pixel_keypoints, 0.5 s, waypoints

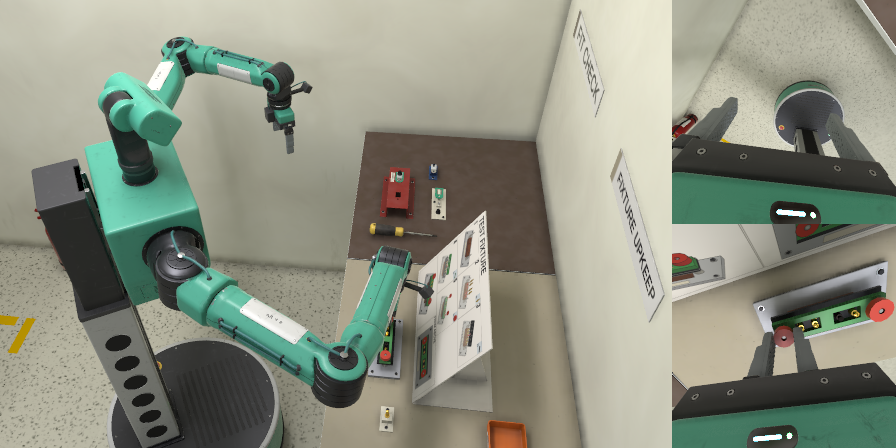R 136 238 1687, 1 71 71, -24 69 -68, 23. L -158 -258 1953, 1 70 71, 39 65 -65, 110. Base. Camera 1437, -2 -70 -71

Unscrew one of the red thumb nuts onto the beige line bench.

R554592500546631496557640505 L444321501454389501440352501 B500500501
